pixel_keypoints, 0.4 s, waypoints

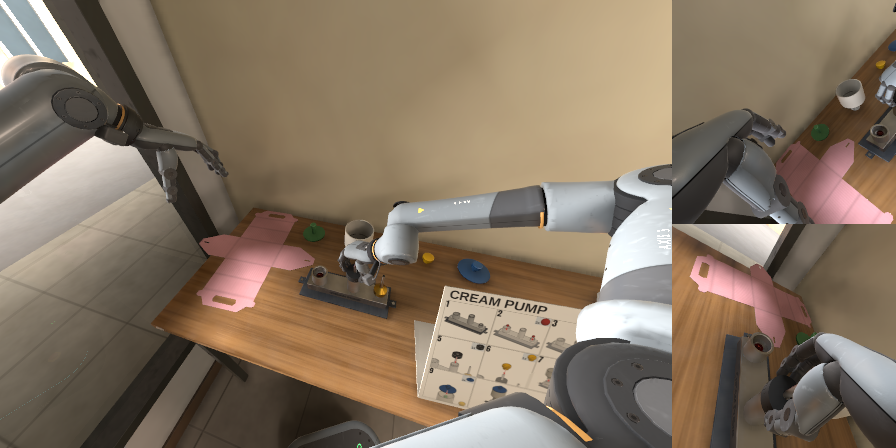R 53 141 655, 0 72 69, -67 -51 53, 43, tips 17 17 124, 26 75 124, 6 78 124, -14 43 56. L -300 -90 485, 0 72 69, -52 59 -62, 96, tips 17 13 122, 29 -106 123, 6 -107 125, -18 -107 121. Base. Camera 1503, 0 -73 -69

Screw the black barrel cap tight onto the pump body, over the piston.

R518530504519580503515560504t501518497i499493499m500490497r500500500 L333352501 B500500500
